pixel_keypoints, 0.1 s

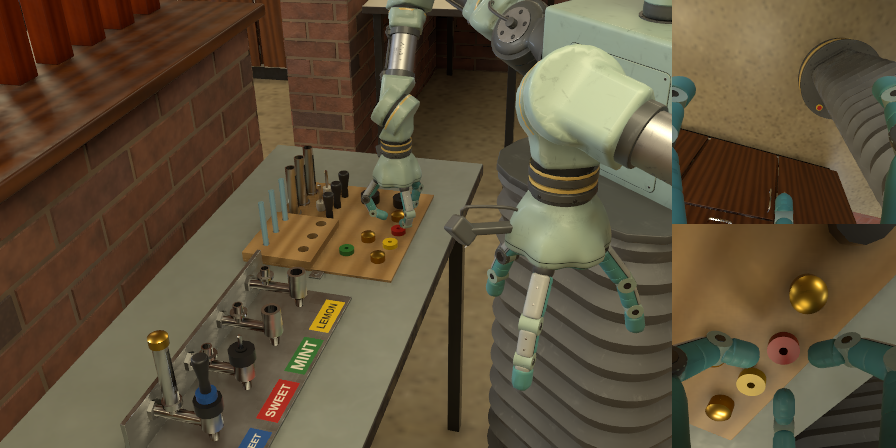R 126 -8 1608, 6 86 51, 97 6 -23, 42, tips 0 -29 133, 25 14 133, -25 14 133. L 210 99 781, 7 86 51, -50 -41 76, 142, tips 0 82 147, 71 -41 147, -71 -41 147. Base. Camera 849, -6 -86 -51

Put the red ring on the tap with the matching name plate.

R560417502544495502577498501t500500500i500500500m500501500 L720492500658590500774716500 B500500500
